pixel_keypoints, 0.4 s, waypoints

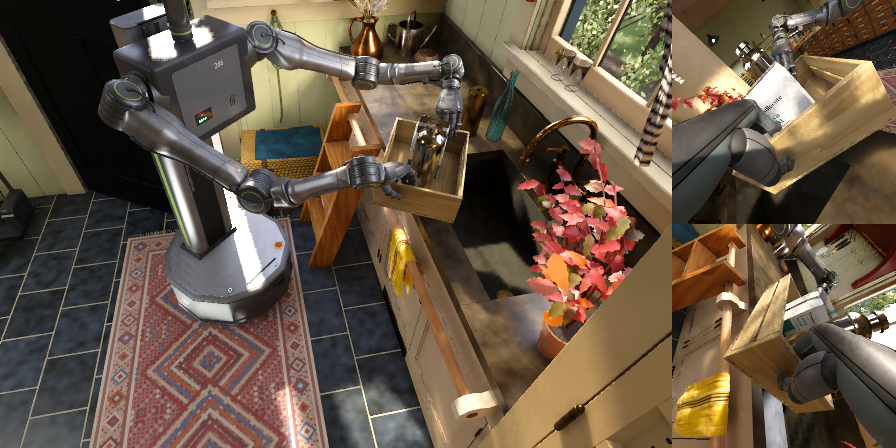R 191 -86 1283, 43 62 66, 36 -79 51, 5, tips 17 54 144, 24 75 152, 4 78 153, -15 83 146, -32 88 130. L 378 -321 1515, 1 89 46, 25 -45 86, 5, tips 19 -43 146, 28 -65 150, 4 -66 151, -16 -68 147, -32 -72 132. Camera 1798, 1 -69 -73

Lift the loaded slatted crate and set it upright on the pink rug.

R519431451534479451536473448t504515493i500474490m501479492r500492498l500498500 L602326453598377451598378457t502478490i497518492m501513494r501511496l499511497
